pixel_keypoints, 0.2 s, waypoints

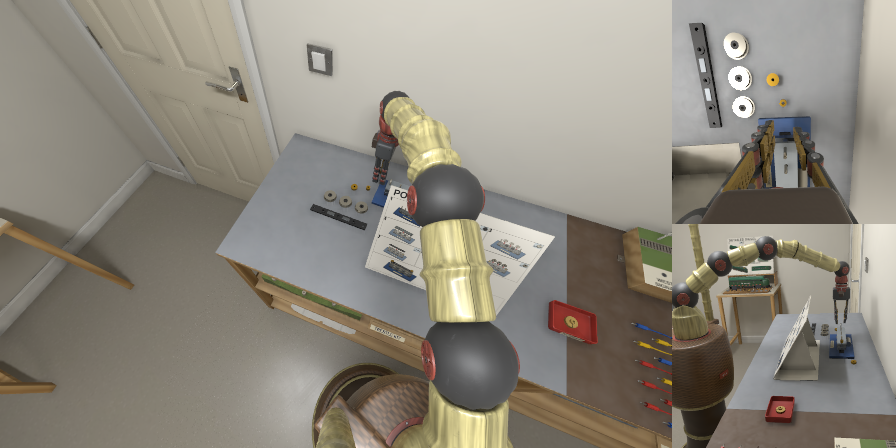R 160 -174 993, 0 50 87, 40 -80 46, 30. Base. Camera 885, 0 -49 -87

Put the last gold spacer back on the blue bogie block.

R538397540533436539536425533 B500500500
